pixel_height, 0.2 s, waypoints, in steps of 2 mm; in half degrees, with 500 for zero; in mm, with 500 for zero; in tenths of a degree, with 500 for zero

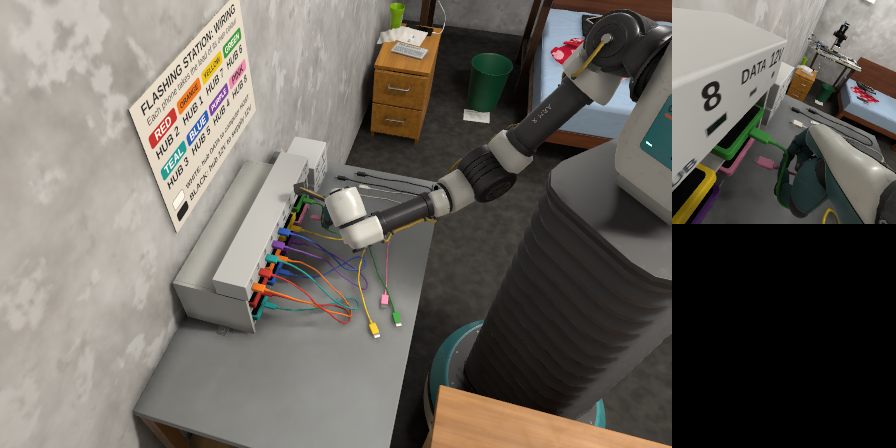R -23 935 811, -29 96 7, 27 1 96, 0, tips 17 38 107, 19 50 108, 7 45 65, -10 42 57, -22 41 53. Base. Camera 1768, 0 76 65, 100 0 0

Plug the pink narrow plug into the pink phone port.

R324219416504503500500t501511494i502490493m500500498r500501499l500501499 B500500500
